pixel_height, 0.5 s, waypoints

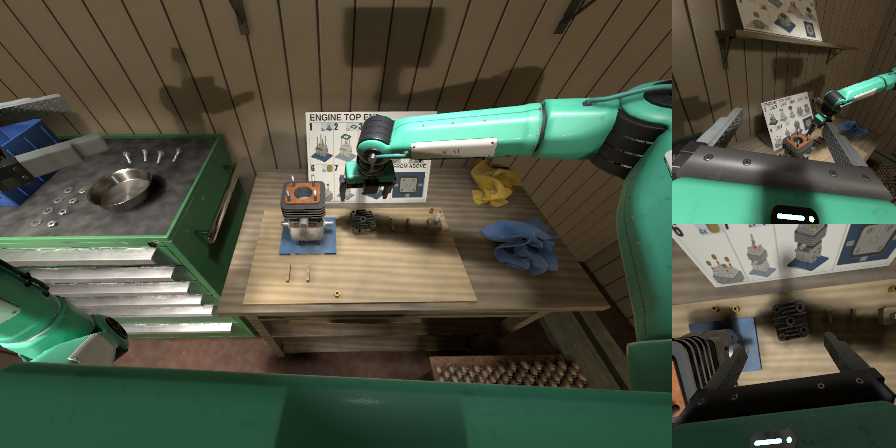R 77 469 489, -2 96 27, 100 0 8, 106. L -336 160 299, 64 7 76, 76 10 -65, 110. Base. Head 2 50. Camera 641, 0 77 64, 100 0 0

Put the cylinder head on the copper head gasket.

R365215081524498502500 L072122481500500500500 B500500500
